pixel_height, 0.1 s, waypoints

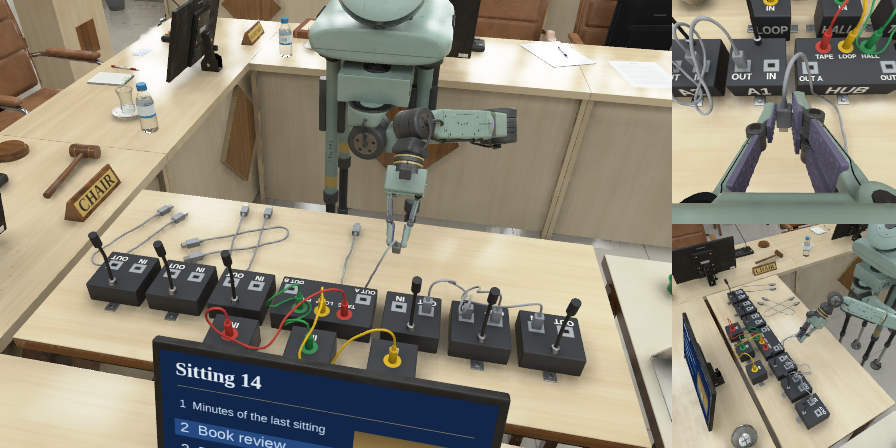R 139 704 900, -14 73 -67, -98 0 21, 17. Base. Camera 827, 1 60 80, 100 -1 0

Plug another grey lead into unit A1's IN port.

R399246125481499504483 B500500500
